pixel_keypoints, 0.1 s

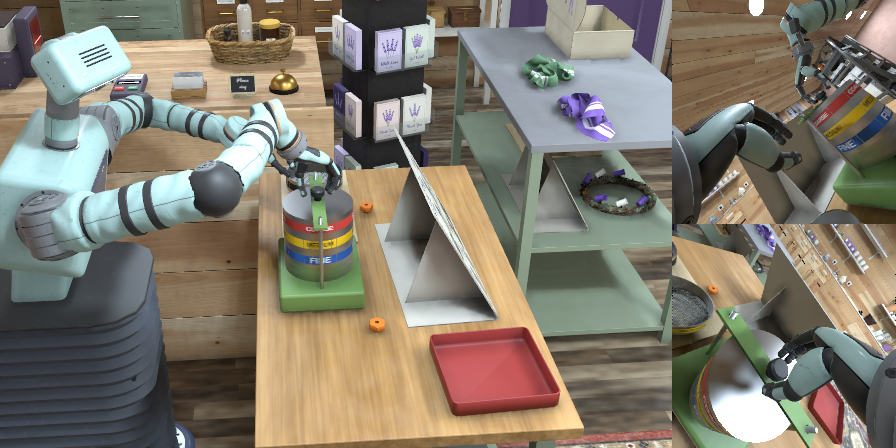R -41 -72 1769, 1 86 51, 94 -18 28, 41, tips 12 12 104, 18 66 105, 4 66 105. L -107 -128 1962, 60 78 -20, -41 51 76, 22, tips 13 -22 104, 18 -57 105, 3 -56 105. Base. Camera 1847, -1 -86 -51

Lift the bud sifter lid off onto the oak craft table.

R478369500468451501491445499t500506500i499495500m500495500 L424358500t500500500i500500500m500499500 B500500500
